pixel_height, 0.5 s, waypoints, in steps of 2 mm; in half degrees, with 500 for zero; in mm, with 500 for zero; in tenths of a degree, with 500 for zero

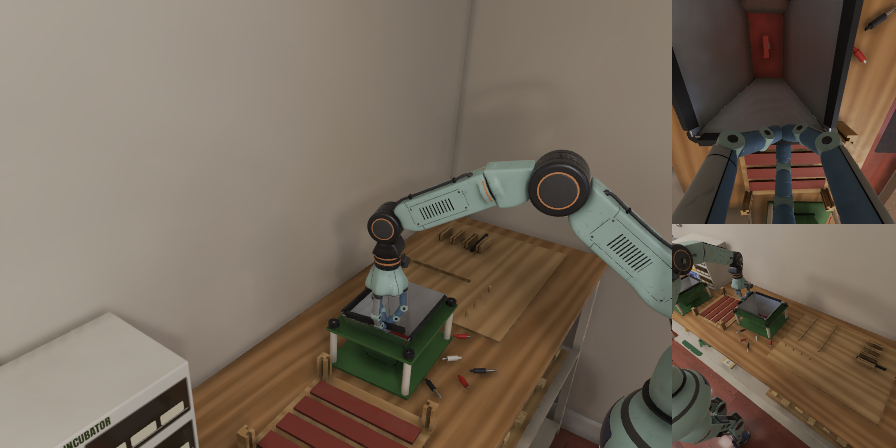R 130 746 1029, 4 100 -2, 46 -4 -89, 5, tips 0 -10 144, 6 1 145, -14 7 146. Base. Camera 1739, 1 44 90, 100 -2 0

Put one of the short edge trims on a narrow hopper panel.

R385322494500500500495t500509495i485496492m517491491 B500500500
